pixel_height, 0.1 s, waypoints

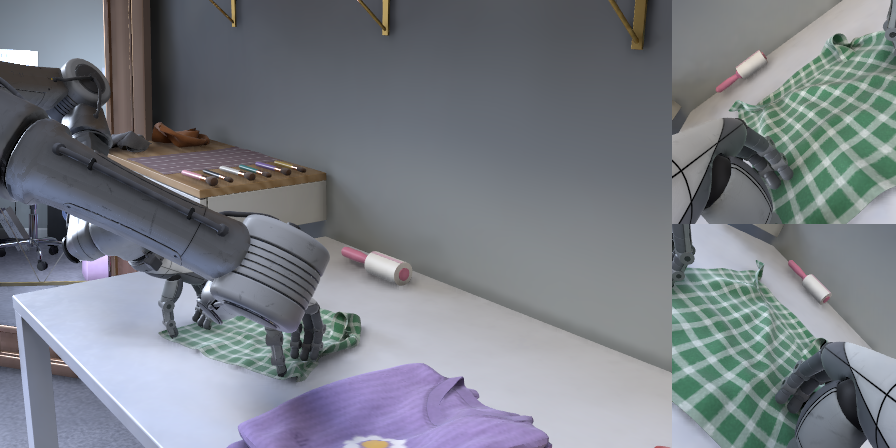R -76 572 1288, 2 100 2, 43 -3 90, 48, tips 13 19 134, 25 83 136, 6 83 135, -11 84 132. L -265 572 1436, 2 100 2, -73 2 -68, 47, tips 13 -19 134, 25 -82 135, 6 -83 135, -12 -83 131. Base. Camera 588, 0 26 97, 100 0 0

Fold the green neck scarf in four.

R289359015500500500497t500502501i500498500m500498500r500498500 L189325015500501500497t500497500i500502500m500502500r500502500 B500500500
